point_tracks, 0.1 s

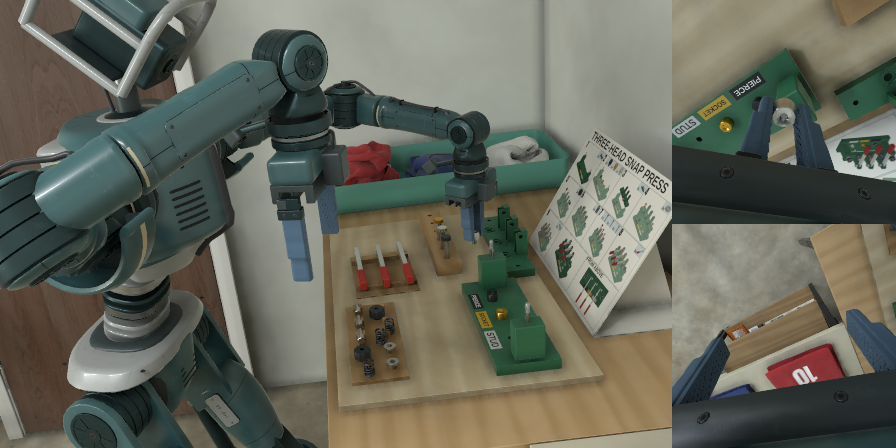R -22 24 789, 12 91 39, 23 -41 88, 110. L 272 16 1376, 12 91 39, 69 -36 63, 21. Base. Camera 735, -12 -91 -39
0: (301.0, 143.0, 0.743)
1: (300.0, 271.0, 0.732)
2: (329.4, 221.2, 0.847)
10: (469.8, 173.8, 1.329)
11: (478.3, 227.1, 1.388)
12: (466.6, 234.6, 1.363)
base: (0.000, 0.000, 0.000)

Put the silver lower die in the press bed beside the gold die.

0: (301.0, 143.2, 0.743)
1: (300.0, 271.3, 0.732)
2: (329.4, 221.4, 0.847)
10: (479.0, 187.8, 1.284)
11: (484.8, 244.5, 1.336)
12: (478.0, 248.1, 1.325)
